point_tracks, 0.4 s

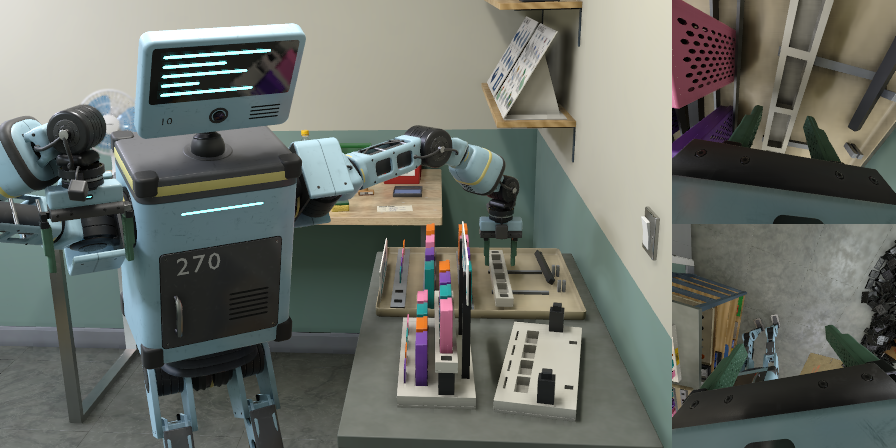R -392 55 1346, 2 96 28, -91 14 -40, 110. L 450 101 2310, 3 96 29, 99 0 -12, 58. Base. Camera 833, -3 -96 -28
0: (82.3, 184.5, 1.312)
1: (131.0, 251.1, 1.372)
2: (48.1, 263.7, 1.320)
10: (499.9, 218.0, 2.275)
11: (513.3, 260.0, 2.305)
12: (484.4, 259.7, 2.315)
base: (0.000, 0.000, 0.000)

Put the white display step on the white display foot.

0: (82.3, 184.4, 1.312)
1: (131.1, 251.0, 1.372)
2: (48.1, 263.7, 1.320)
10: (499.6, 227.2, 2.281)
11: (512.7, 268.9, 2.312)
12: (483.9, 268.5, 2.321)
